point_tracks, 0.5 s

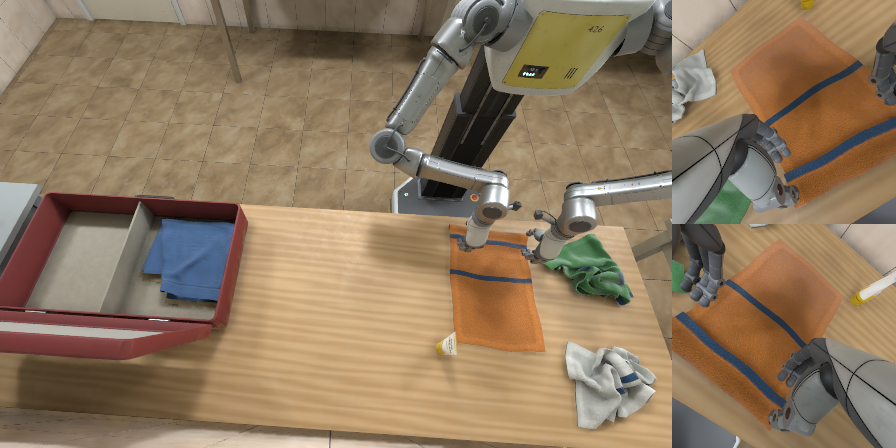R 454 28 1151, 3 -11 99, -6 99 11, 43, tips 14 22 134, 25 80 135, 6 81 136, -11 81 132. L 647 64 1135, 3 -10 99, 6 -99 -11, 42, tips 14 -22 134, 25 -80 135, 7 -80 135, -11 -80 131. Base. Camera 1117, 1 -45 -89
0: (482.0, 236.4, 1.031)
1: (468.7, 222.2, 1.147)
2: (466.8, 240.3, 1.154)
3: (0.014, 0.022, 0.134)
4: (0.025, 0.080, 0.135)
5: (0.006, 0.081, 0.136)
6: (-0.011, 0.081, 0.132)
10: (548.3, 248.3, 1.016)
11: (528.0, 232.8, 1.132)
12: (525.8, 251.0, 1.138)
13: (0.014, -0.022, 0.134)
14: (0.025, -0.080, 0.135)
15: (0.007, -0.080, 0.135)
16: (-0.011, -0.080, 0.131)
base: (0.000, 0.000, 0.000)

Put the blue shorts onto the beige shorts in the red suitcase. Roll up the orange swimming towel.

0: (483.4, 221.2, 1.028)
1: (468.2, 220.5, 1.152)
2: (468.7, 238.6, 1.138)
3: (0.014, 0.022, 0.135)
10: (549.1, 230.0, 1.017)
11: (526.8, 228.6, 1.141)
12: (528.0, 246.7, 1.127)
